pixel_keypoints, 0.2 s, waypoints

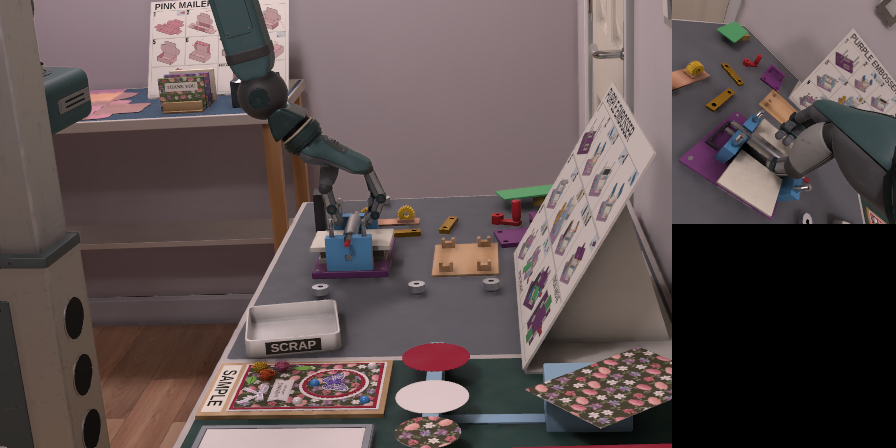R 27 -12 1748, 11 94 31, 99 -6 -16, 30, tips 15 24 124, 24 69 125, 6 69 125. Base. Camera 591, -8 -95 -30

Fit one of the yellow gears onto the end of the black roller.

R507351496500464496529462496t500500500i500501500m500501500
